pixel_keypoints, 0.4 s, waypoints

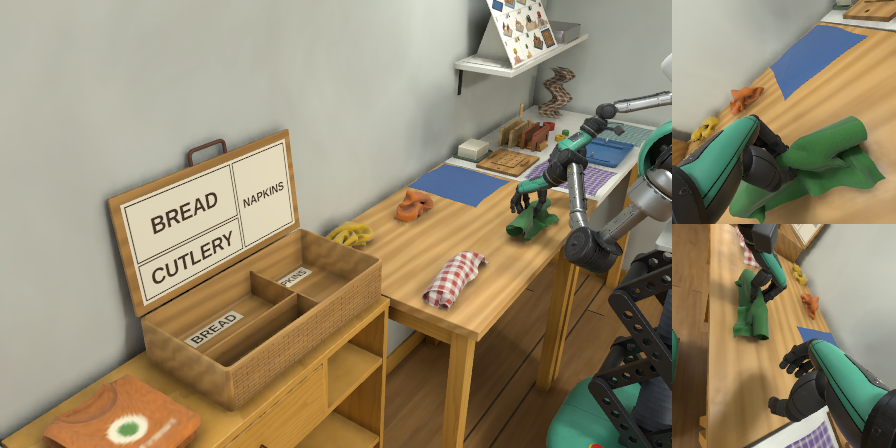R 738 -160 2043, -1 89 46, -97 10 -22, 45, tips 15 16 124, 21 77 125, 4 77 125, -13 77 122, -28 79 109. L 575 -37 1919, -1 88 47, 80 29 -53, 6, tips 14 -26 125, 21 -48 125, 3 -47 125, -13 -49 122, -28 -75 109. Base. Camera 1712, 0 -89 -46

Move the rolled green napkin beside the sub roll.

R736371500739423500719425499t499500500i500501500m500500500r500499499l500500500 L694423500690480501685477498t503472491i498513494m502506497r501501500l500502500
